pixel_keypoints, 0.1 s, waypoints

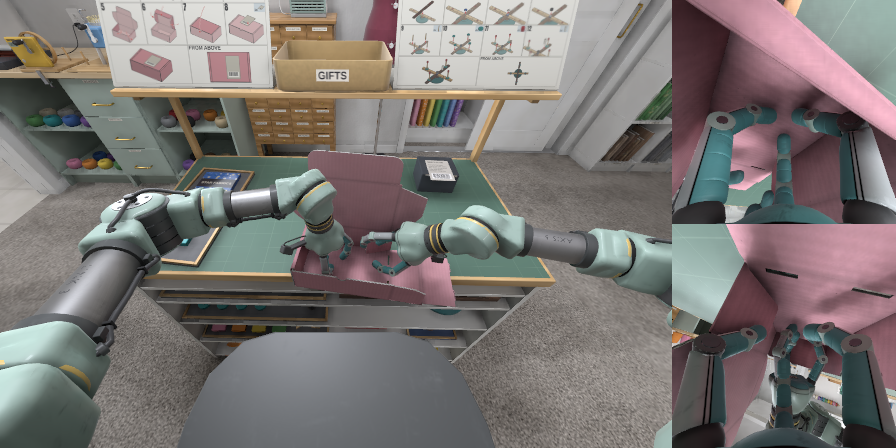R 95 63 610, -65 20 73, -55 54 -64, 49, tips 0 -31 146, 29 17 146, -28 16 146. L -12 95 647, 14 64 76, -80 -38 47, 29, tips 0 18 140, 16 -9 141, -26 -15 146. Base. Head 0 46. Camera 545, 0 -69 -72

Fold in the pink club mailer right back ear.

R574519522539516522526545518t500499500i500500500m501500499 L485517517485550519504566507t500512506i511494505m500500500 B500500500
